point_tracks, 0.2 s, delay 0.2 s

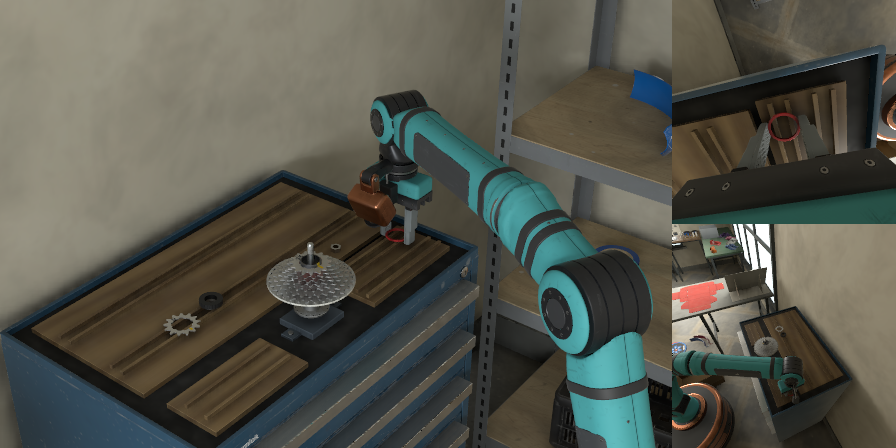R 109 14 1982, 1 85 52, 78 32 -54, 40. Camera 1073, -1 -85 -52
0: (398.1, 171.4, 1.919)
1: (382.9, 225.5, 1.998)
2: (410.5, 236.5, 1.965)

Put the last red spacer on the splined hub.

0: (389.9, 147.0, 1.867)
1: (376.9, 204.4, 1.942)
2: (400.6, 213.6, 1.915)
